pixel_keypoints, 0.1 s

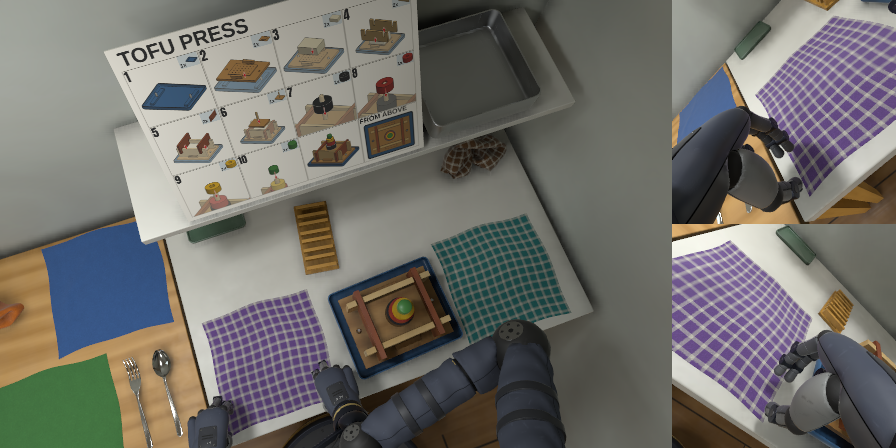R -16 344 1077, -1 30 96, -42 -87 27, 31, tips 15 23 125, 23 70 126, 6 70 126, -10 40 66, -22 39 59. L -224 409 1055, -1 30 95, 16 94 -30, 30, tips 15 -24 124, 23 -69 126, 7 -70 126, -10 -40 66, -22 -39 59. Base. Camera 1180, 1 -30 -96

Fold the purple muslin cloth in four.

R492745508497759508488729506t500501500i500500500m500500500r500500500l500500500 L379802509393813509391779507t500500500m500500500r500500500l500500500 B500500500
